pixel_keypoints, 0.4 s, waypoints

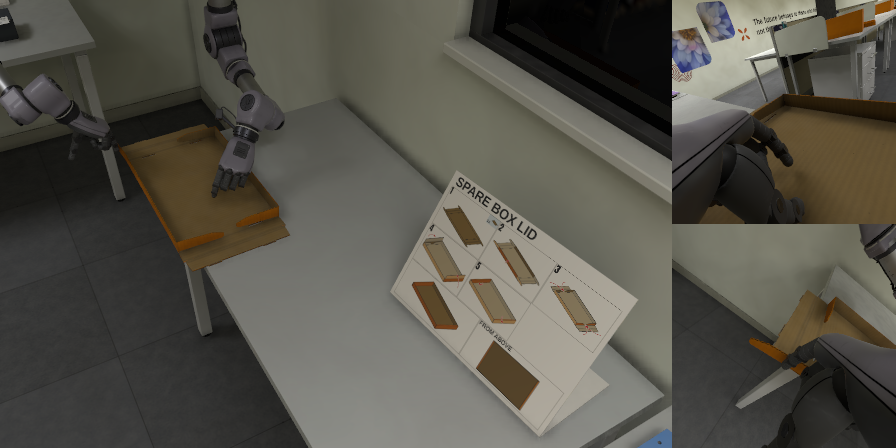R -642 -190 1747, -14 79 60, 87 -19 46, 71, tips 15 -12 123, 26 104 124, 5 44 74, -11 40 66, -27 38 60. L -292 -89 1648, -36 77 52, 6 -54 84, 21, tips 15 -22 124, 23 -71 126, 5 -44 74, -11 -40 66, -27 -38 59. Camera 1786, 0 -75 -66

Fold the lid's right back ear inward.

R282332501267395500304388502t500500500i500501500m500500500r500500500l500500500 L397390506386442507381456503t493507501i500500500m500500500r500500500l500500500
